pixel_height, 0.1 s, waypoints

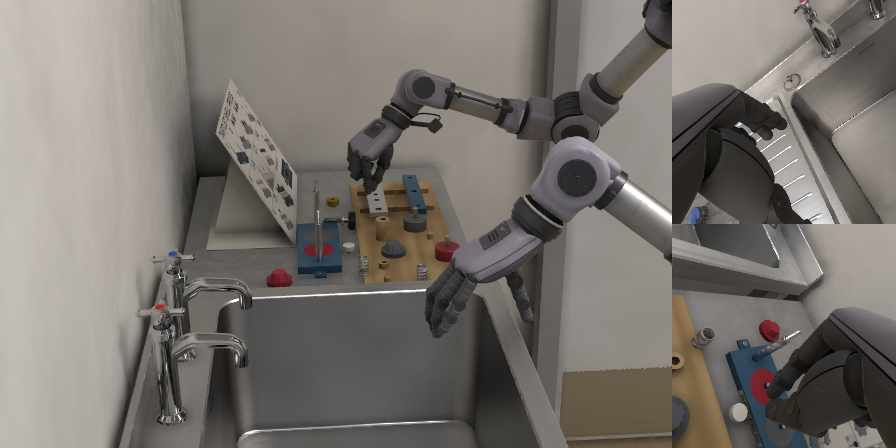R 45 772 1960, -15 98 12, -78 -4 -63, 0, tips 15 38 125, 21 52 126, 5 44 74, -11 40 66, -27 37 60. L 165 630 1142, 0 100 0, 100 0 4, 96, tips 15 12 123, 26 -105 124, 5 -106 125, -16 -106 122, -40 -102 103. Base. Camera 923, -1 40 92, 100 3 0

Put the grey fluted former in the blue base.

R373193136500500500509t500490500i501513500m500500500r499500500l500500500
